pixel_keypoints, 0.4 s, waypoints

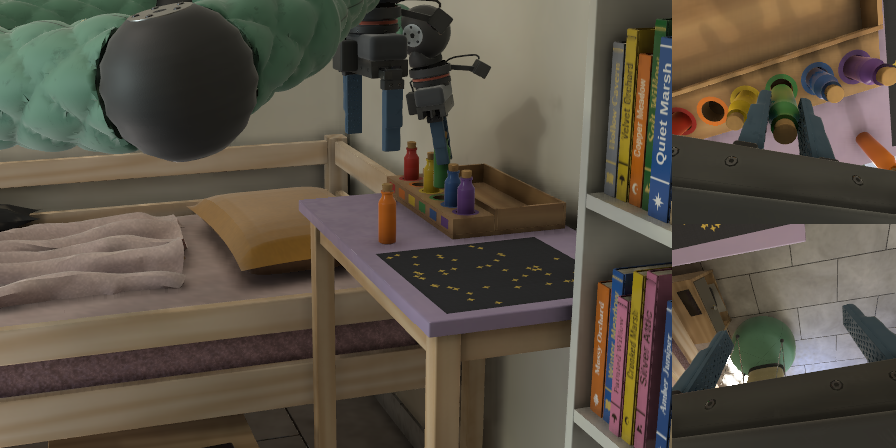R 43 -113 1247, 1 96 27, 35 25 -90, 110. L 182 -117 1724, 18 96 23, -23 27 -94, 26. Base. Camera 1249, -1 -96 -27

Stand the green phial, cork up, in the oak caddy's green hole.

R534215500 L596303502605410505608404499 B500500500
